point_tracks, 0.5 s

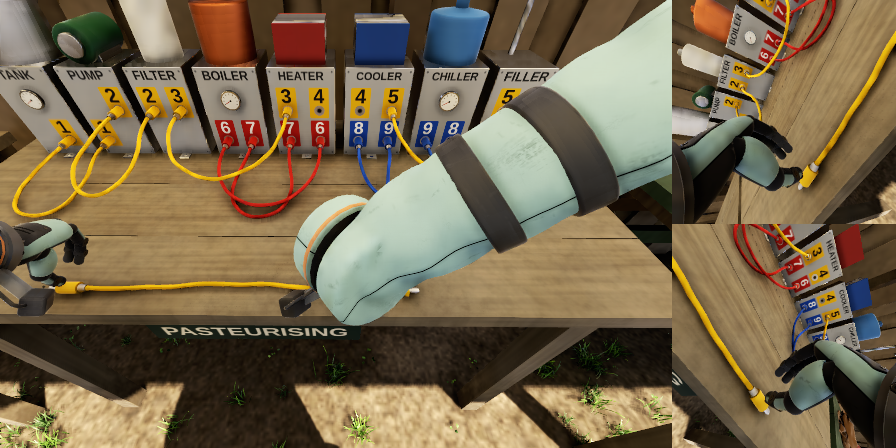R 64 64 396, 34 62 70, 1 -75 66, 22, tips 13 22 104, 18 57 106, 4 57 105. L -376 62 399, -34 62 71, -1 75 -66, 22, tips 13 -22 104, 17 -56 105, 4 -57 105. Base. Head 0 27. Camera 390, 0 -70 -71
0: (356.4, 213.1, 0.311)
1: (382.7, 282.8, 0.382)
2: (379.7, 256.6, 0.410)
3: (0.013, 0.022, 0.104)
4: (0.018, 0.057, 0.106)
5: (0.004, 0.057, 0.105)
10: (30.0, 211.8, 0.314)
11: (55.9, 280.6, 0.385)
12: (74.8, 255.1, 0.413)
13: (0.013, -0.022, 0.104)
14: (0.017, -0.056, 0.105)
15: (0.004, -0.057, 0.105)
base: (0.000, 0.000, 0.000)
head: (0.001, 0.473)

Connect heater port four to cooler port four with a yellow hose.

0: (363.4, 237.5, 0.342)
1: (386.5, 297.5, 0.413)
2: (383.7, 272.2, 0.441)
4: (0.018, 0.057, 0.105)
5: (0.004, 0.058, 0.105)
10: (50.2, 235.9, 0.345)
11: (69.8, 295.6, 0.415)
12: (86.3, 271.0, 0.443)
14: (0.018, -0.057, 0.105)
15: (0.003, -0.058, 0.105)
head: (0.002, 0.474)
